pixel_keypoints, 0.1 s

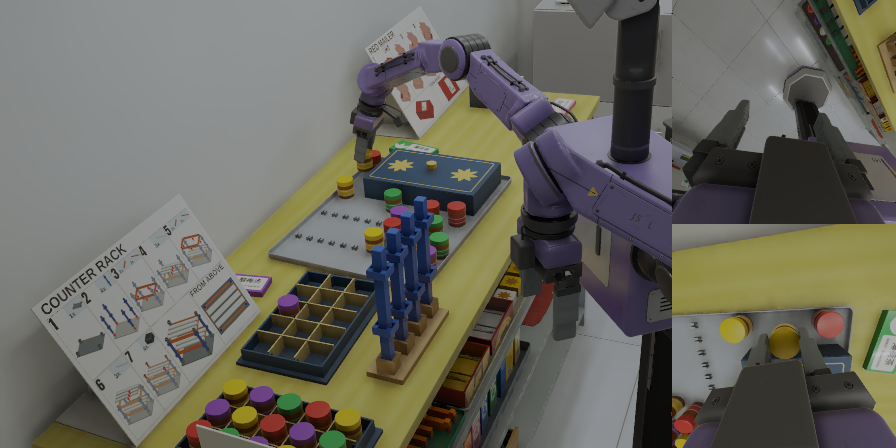R 71 -186 2229, -14 80 58, 39 -50 78, 41. L 281 111 1140, 11 86 49, -21 -47 86, 94. Base. Camera 1035, -11 -86 -49

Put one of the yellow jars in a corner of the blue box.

R530319474520389475525376473 L711509499692590499727661499 B500500500
